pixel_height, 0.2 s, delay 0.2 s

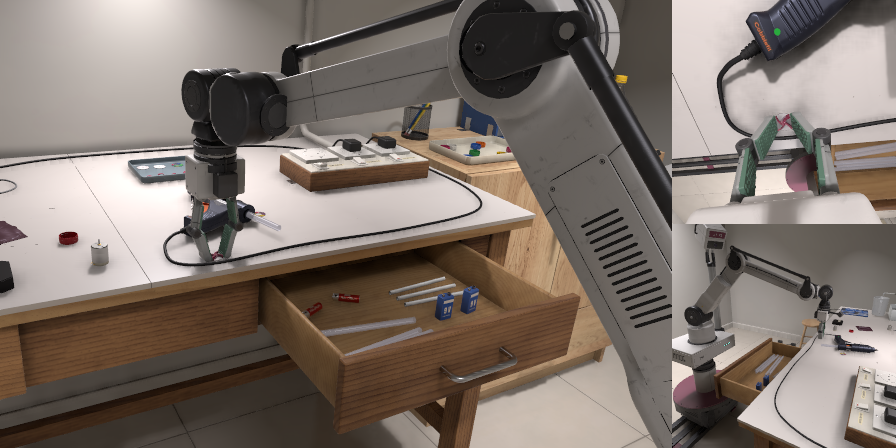R -162 424 908, 0 100 0, 83 0 56, 19. Camera 559, 3 37 93, 100 -7 0

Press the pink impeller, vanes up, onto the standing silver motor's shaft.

R204218192500500500490
